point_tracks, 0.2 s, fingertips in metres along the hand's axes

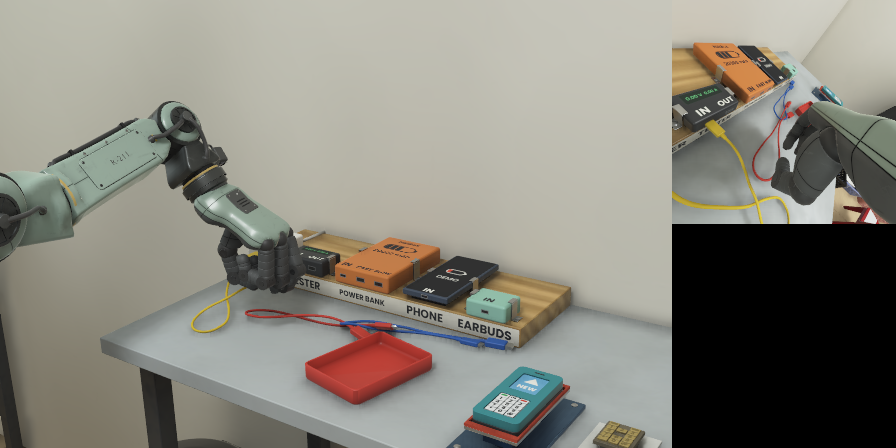R -104 99 1270, 3 94 33, 90 12 -42, 7, tips 22 38 129, 24 75 131, 8 53 89, -13 48 80. Base. Camera 543, -3 -95 -32
0: (257.1, 212.6, 1.231)
1: (254.3, 290.6, 1.276)
2: (270.3, 293.3, 1.265)
3 thumb: (0.022, 0.038, 0.129)
4 index: (0.024, 0.075, 0.131)
5 middle: (0.008, 0.053, 0.089)
6 ring: (-0.013, 0.048, 0.080)
base: (0.000, 0.000, 0.000)

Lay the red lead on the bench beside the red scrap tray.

0: (261.8, 210.5, 1.232)
1: (260.5, 288.1, 1.279)
2: (273.9, 292.3, 1.263)
3 thumb: (0.022, 0.038, 0.128)
4 index: (0.024, 0.074, 0.131)
5 middle: (0.008, 0.053, 0.090)
6 ring: (-0.013, 0.049, 0.080)
